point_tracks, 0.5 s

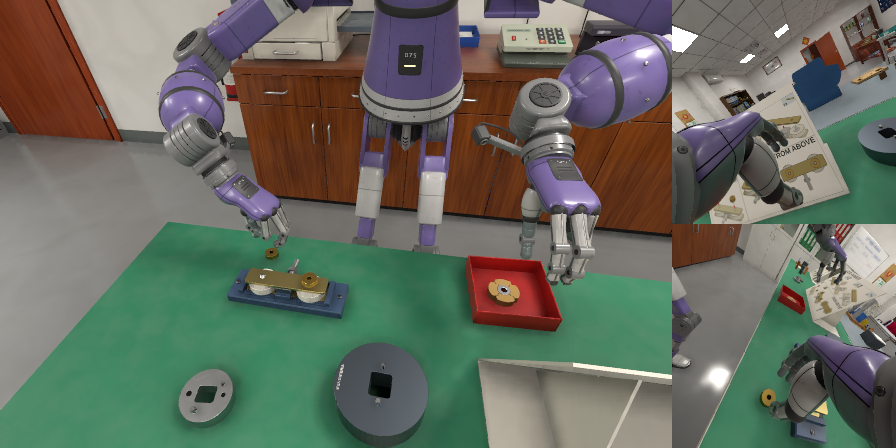R -136 23 713, 4 76 64, 91 24 -35, 37, tips 15 21 124, 24 73 125, 7 73 125, -10 40 66. L 275 50 480, -3 96 27, 0 -27 96, 66, tips 15 -6 124, 24 -87 126, 6 -87 125, -10 -40 66. Base. Camera 534, -5 -76 -65
0: (255.2, 184.0, 0.636)
1: (254.5, 230.9, 0.723)
2: (278.5, 238.2, 0.703)
3: (0.015, 0.021, 0.124)
4: (0.024, 0.073, 0.125)
5: (0.007, 0.073, 0.125)
6: (-0.010, 0.040, 0.066)
10: (559.3, 170.4, 0.447)
11: (525.2, 249.3, 0.522)
12: (561.0, 273.7, 0.439)
13: (0.015, -0.006, 0.124)
14: (0.024, -0.087, 0.126)
15: (0.006, -0.087, 0.125)
16: (-0.010, -0.040, 0.066)
base: (0.000, 0.000, 0.000)

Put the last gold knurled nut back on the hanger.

0: (256.3, 189.9, 0.644)
1: (255.3, 235.5, 0.732)
2: (279.3, 242.9, 0.712)
10: (559.2, 170.6, 0.448)
11: (525.1, 249.5, 0.522)
12: (560.9, 273.8, 0.439)
15: (0.006, -0.086, 0.125)
16: (-0.010, -0.040, 0.065)
